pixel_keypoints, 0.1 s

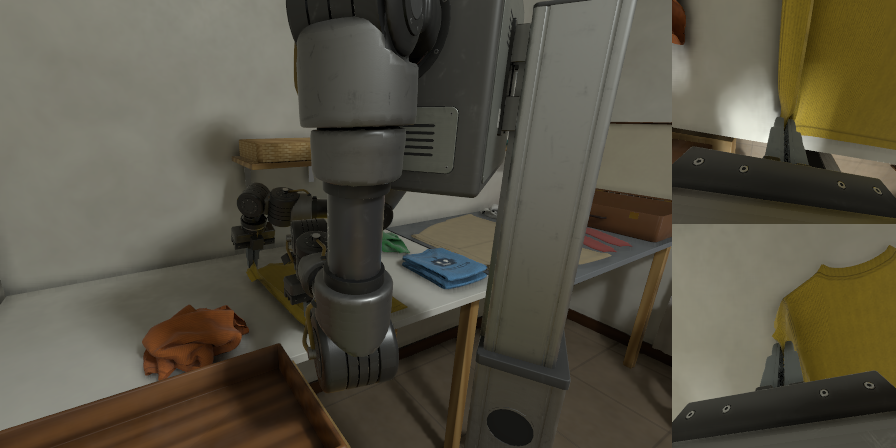R -244 112 1015, -15 84 52, 87 -13 47, 4. L -52 224 787, 1 95 31, 88 -16 45, 4. Base. Camera 1234, 0 -96 -29

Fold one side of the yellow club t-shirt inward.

R425498501421548508426546504 L475571501481640500474644504 B500500500
